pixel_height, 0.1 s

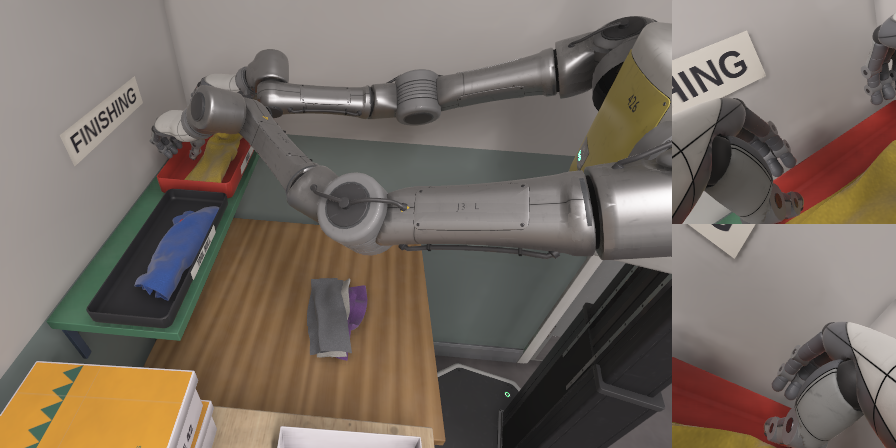R -312 466 926, -39 91 13, -86 -42 30, 27, tips 15 29 134, 25 72 135, 6 72 135, -11 73 131. L -326 469 766, -16 93 34, 92 27 -29, 25, tips 15 -30 134, 25 -71 135, 7 -72 135, -11 -72 131. Base. Camera 885, 3 66 75, 100 -4 0

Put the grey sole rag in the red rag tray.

R209114427500502491499t500501500i500499500m500500500r500500500 L186147424501501496500t500499500i500501500m500501500r500501500
